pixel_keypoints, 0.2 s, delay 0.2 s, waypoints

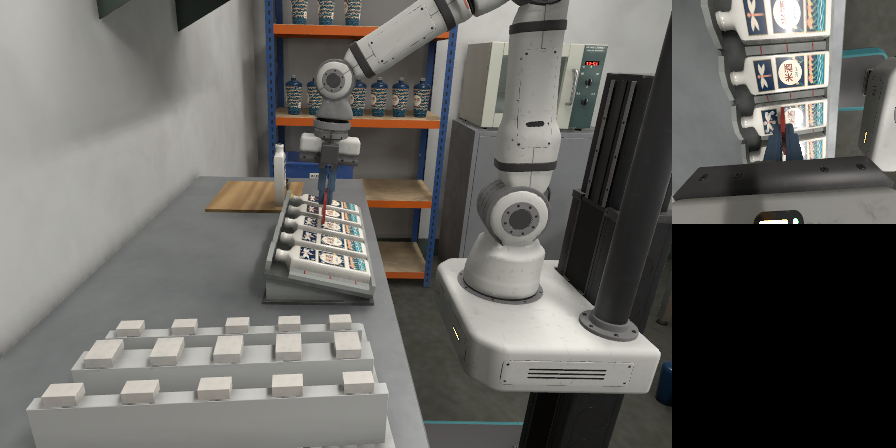R -21 -52 881, -9 93 35, 100 8 4, 4. Base. Camera 383, 2 -94 -35

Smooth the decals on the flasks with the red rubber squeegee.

R477368499467458499477459499 B500500500
